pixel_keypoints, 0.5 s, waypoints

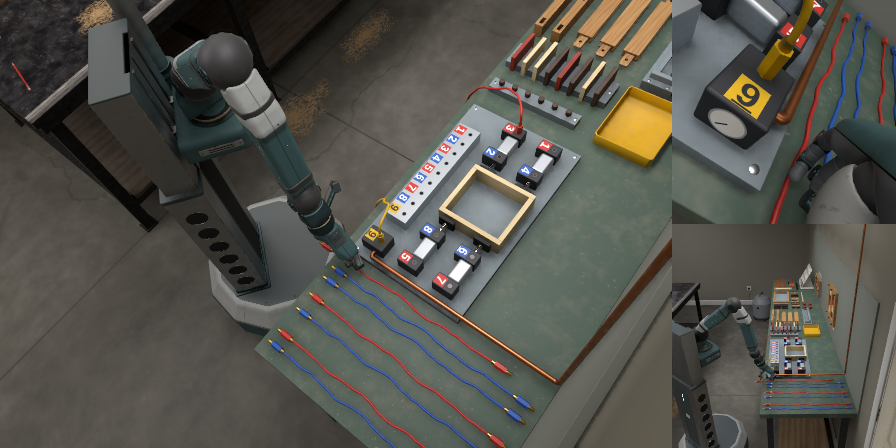R 20 77 1413, 2 33 94, 66 70 -26, 37, tips 15 11 112, 15 84 113, 6 43 74. Base. Camera 2100, -16 -47 -87

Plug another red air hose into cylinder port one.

R490505518485517516498538518t500500500i500496500m500500500 B500500500
